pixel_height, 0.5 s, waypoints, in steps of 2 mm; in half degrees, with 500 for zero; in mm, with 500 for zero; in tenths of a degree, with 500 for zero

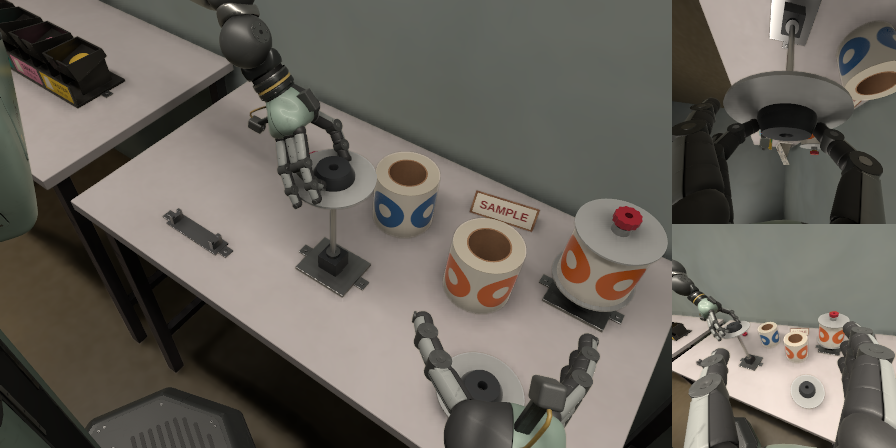R 156 470 265, 22 21 95, 97 7 -24, 126, tips 0 -75 145, 23 74 147, 0 74 147, -23 74 147. L -9 617 670, 53 78 -32, 50 2 86, 60, tips 0 42 145, 23 -78 145, 0 -35 146, -23 -78 145. Base. Camera 1682, 0 75 66, 100 0 0

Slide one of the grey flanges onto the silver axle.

R500345606500500500500 L330217471500500499485t500483497i500500500m500524494r500500500 B500500500
